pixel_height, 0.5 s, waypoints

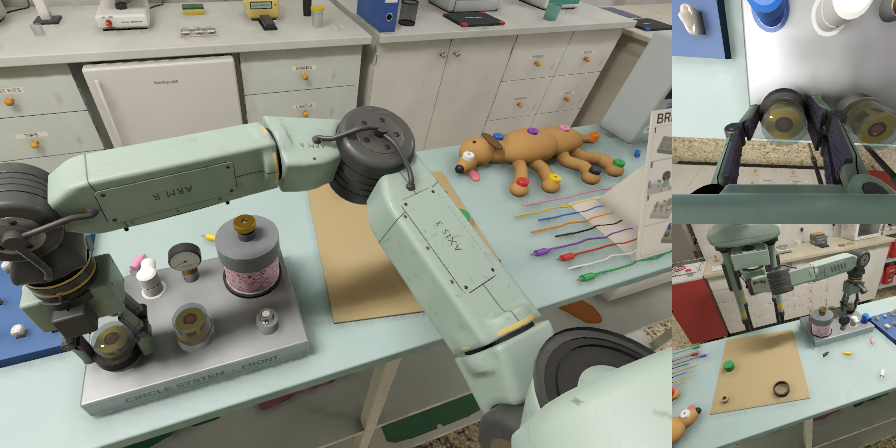R -278 486 252, 0 100 1, 93 -1 38, 59. Base. Camera 558, 4 69 72, 100 -5 0

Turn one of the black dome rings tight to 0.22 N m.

R116343071499529500489
